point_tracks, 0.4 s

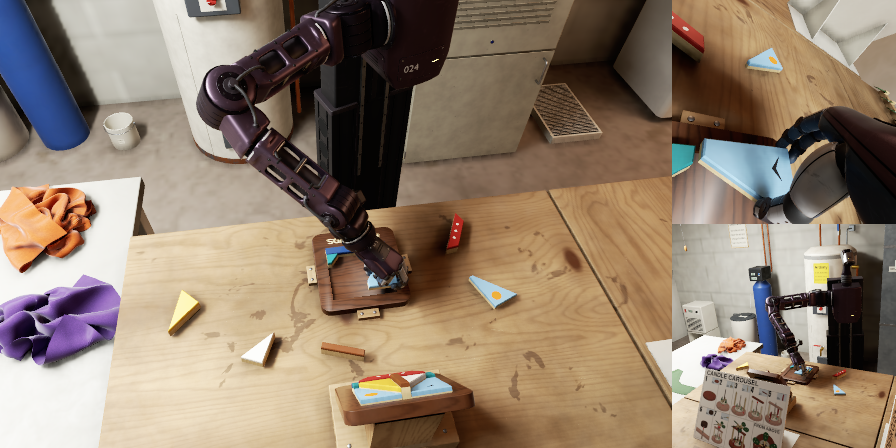R 95 106 965, 0 63 78, 90 34 -28, 45, tips 13 10 105, 21 70 105, 5 65 105, -9 35 47, -18 35 43. Base. Camera 874, 0 -63 -78
0: (387.7, 239.7, 0.872)
1: (367.6, 270.0, 0.974)
2: (397.9, 282.1, 0.956)
3: (0.013, 0.010, 0.105)
4: (0.021, 0.070, 0.105)
5: (0.005, 0.065, 0.105)
6: (-0.009, 0.035, 0.047)
7: (-0.018, 0.035, 0.043)
base: (0.000, 0.000, 0.000)

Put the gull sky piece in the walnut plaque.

0: (387.7, 242.2, 0.877)
1: (371.0, 272.9, 0.977)
2: (394.1, 282.5, 0.963)
3: (0.014, 0.026, 0.103)
4: (0.018, 0.058, 0.104)
5: (0.005, 0.059, 0.104)
6: (-0.009, 0.036, 0.047)
